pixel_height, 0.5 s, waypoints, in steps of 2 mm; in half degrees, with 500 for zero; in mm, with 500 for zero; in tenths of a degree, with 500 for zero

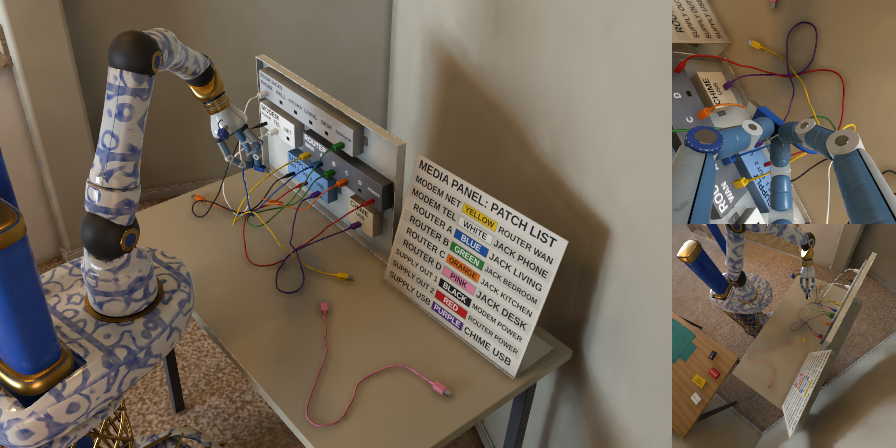R -204 976 1543, 43 89 -16, -79 46 40, 5, tips 0 -19 146, 6 0 143, -7 0 143. Base. Camera 2030, 0 60 80, 100 0 0

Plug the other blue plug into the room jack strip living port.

R263132548503426495501t500501500i486498491m514497491 B500500500
